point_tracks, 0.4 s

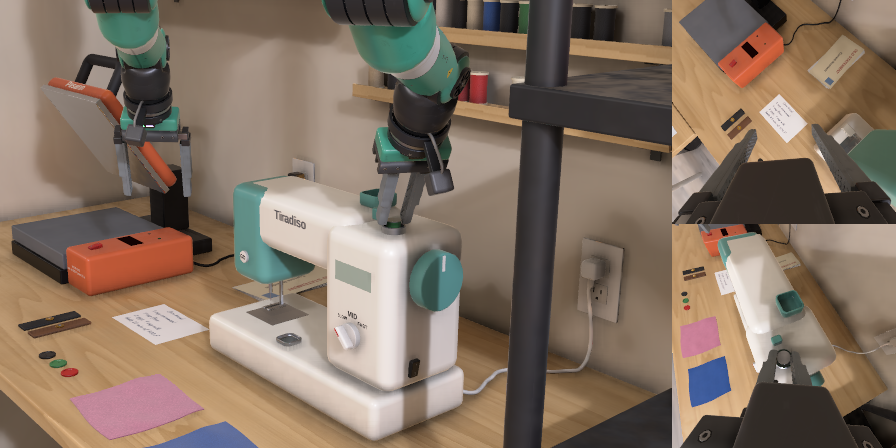R 73 -13 1178, -12 62 78, 98 -5 19, 19. L -276 -57 1469, -4 77 64, 100 2 4, 80. Base. Camera 598, 0 -96 -28
0: (411.0, 147.0, 1.085)
1: (378.4, 213.4, 1.174)
2: (408.9, 211.8, 1.182)
10: (149.8, 121.5, 1.392)
11: (189.0, 186.9, 1.471)
12: (124.1, 185.6, 1.468)
base: (0.000, 0.000, 0.000)

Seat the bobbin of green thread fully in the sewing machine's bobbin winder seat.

0: (411.7, 148.0, 1.085)
1: (372.5, 214.3, 1.173)
2: (414.8, 212.5, 1.183)
10: (149.8, 121.5, 1.392)
11: (189.0, 186.8, 1.471)
12: (124.1, 185.5, 1.468)
